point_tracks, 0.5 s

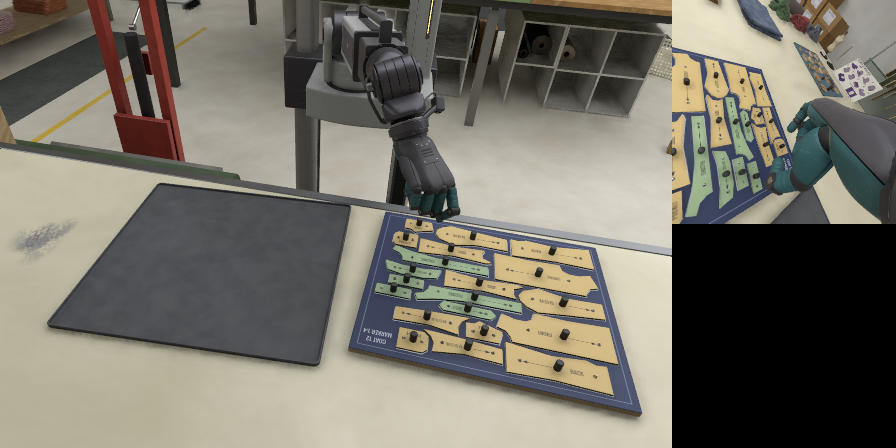R 157 -18 819, -4 78 63, 49 56 -67, 24, tips 16 18 106, 17 78 105, 6 36 86, -9 31 78, -18 32 70. Base. Camera 685, 4 -78 -62
0: (437.8, 152.2, 0.743)
1: (418.1, 206.1, 0.833)
2: (433.8, 219.8, 0.804)
3: (0.016, 0.018, 0.106)
4: (0.017, 0.078, 0.105)
5: (0.006, 0.036, 0.086)
6: (-0.009, 0.031, 0.078)
7: (-0.018, 0.032, 0.070)
base: (0.000, 0.000, 0.000)

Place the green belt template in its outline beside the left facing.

done
